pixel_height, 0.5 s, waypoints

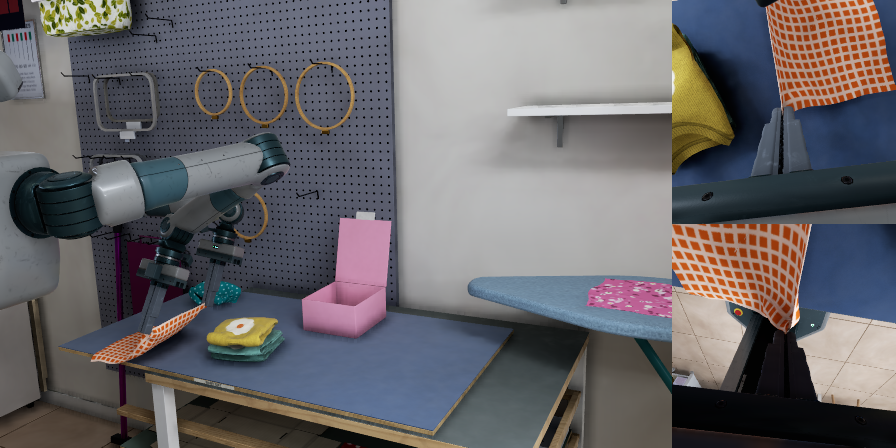R -494 553 1549, -30 89 -35, 85 9 -52, 2. L -376 552 1741, -27 92 -28, -85 -9 52, 1. Base. Camera 657, -1 20 98, 100 4 0

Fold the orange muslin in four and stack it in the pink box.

R144327105499500499498 L210302104500500498499 B500500500
